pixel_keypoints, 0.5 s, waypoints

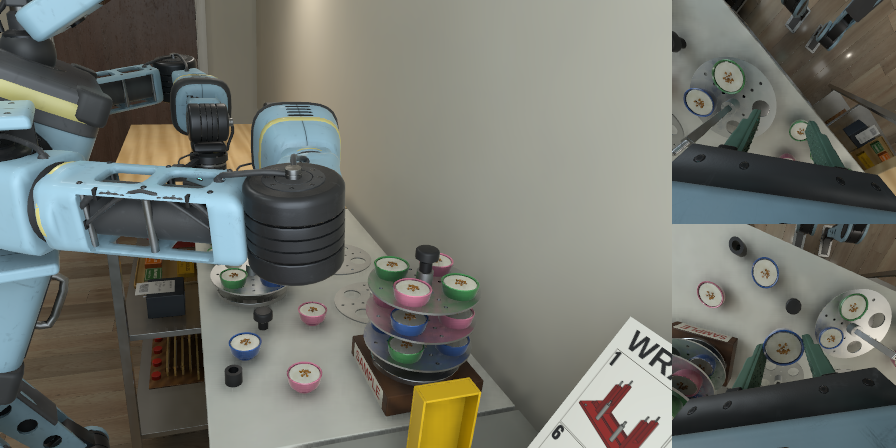R -82 46 843, -4 92 38, -75 -28 60, 50. L -245 8 1012, -5 93 36, -79 -26 56, 63. Camera 507, 5 -93 -37

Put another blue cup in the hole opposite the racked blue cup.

R414353573433453601398454536 L361392610349467597379477616
